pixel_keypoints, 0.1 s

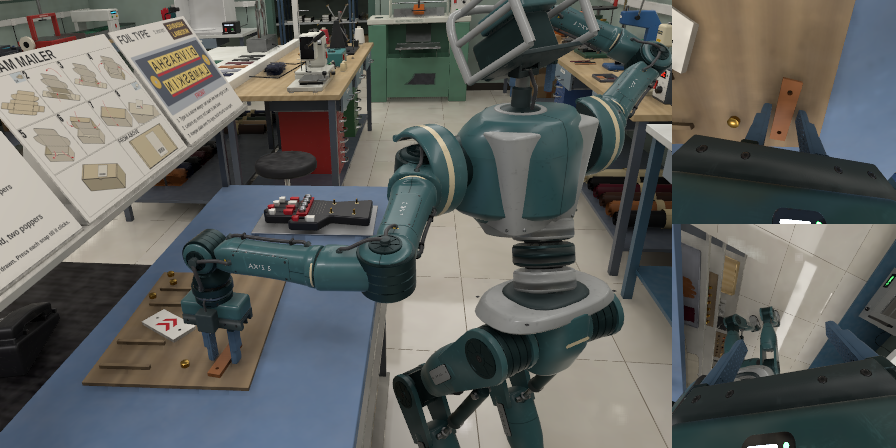R 524 -360 1464, 5 90 43, 90 -22 38, 110. L -201 234 985, 5 91 42, 96 7 -27, 35. Base. Camera 646, -5 -90 -43

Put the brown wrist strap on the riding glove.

R698229500 L379610502402697502375691502 B500500500
